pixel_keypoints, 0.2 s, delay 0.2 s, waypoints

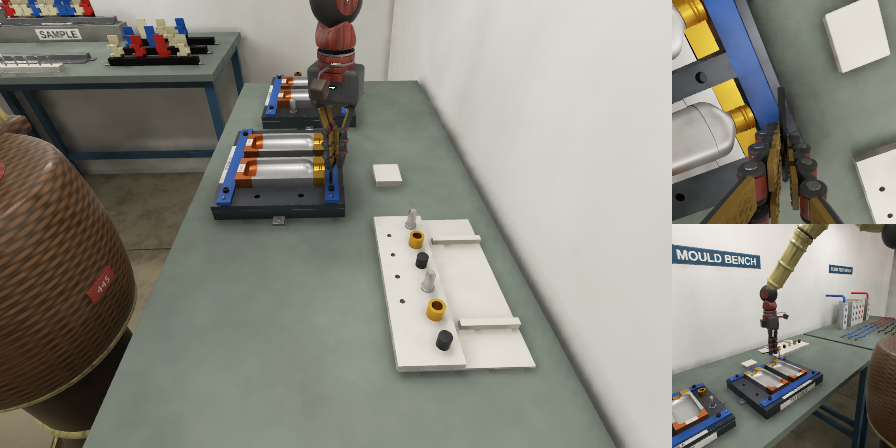R 1 -135 721, 0 76 65, 95 19 -23, 4. Camera 481, -1 -74 -67

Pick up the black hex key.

R467302481467392479476391488
